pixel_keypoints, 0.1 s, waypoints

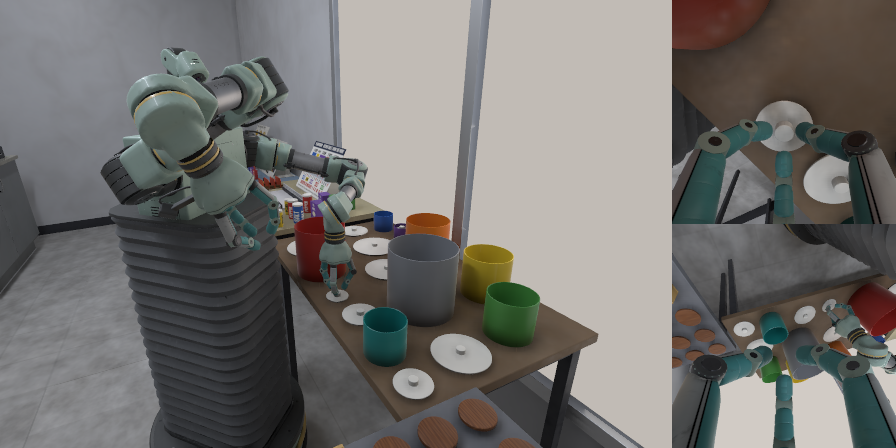R -134 16 624, 36 67 65, 18 -73 66, 28, tips 0 -22 146, 19 11 147, -19 11 147. L 3 188 1089, 4 94 34, 94 -15 32, 28, tips 0 22 146, 19 -11 147, -19 -11 146. Base. Camera 589, -3 -94 -34

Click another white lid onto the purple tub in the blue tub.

R382434500417530498427495503i500500500m500500500 L498543504506595503494599505t500500500i499501500m500500500 B500500500
